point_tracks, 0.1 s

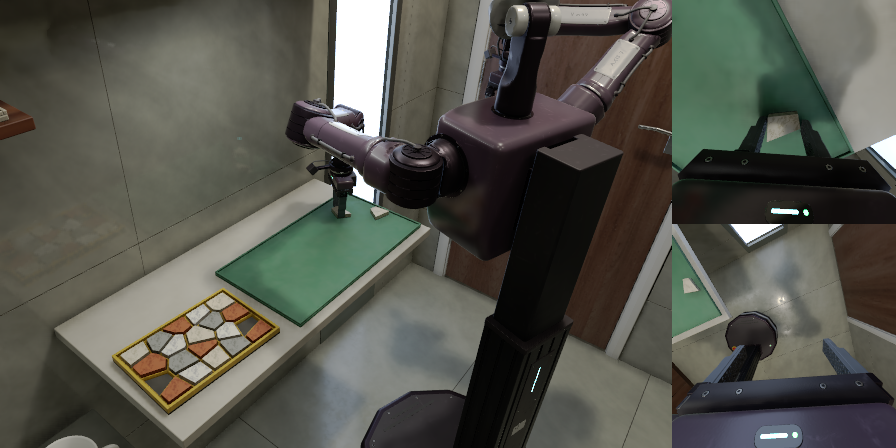R 469 -316 1551, -4 83 56, 82 -29 48, 110. L 9 -48 1630, -4 83 56, -25 -55 80, 49. Base. Camera 908, 3 -83 -56
0: (509.3, 70.2, 1.483)
1: (484.4, 116.3, 1.519)
2: (515.5, 107.4, 1.582)
10: (339.7, 171.5, 1.563)
11: (335.2, 200.9, 1.658)
12: (341.0, 213.1, 1.603)
base: (0.000, 0.000, 0.000)

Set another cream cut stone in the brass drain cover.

10: (339.6, 171.7, 1.563)
11: (335.5, 201.8, 1.654)
12: (340.5, 212.4, 1.607)
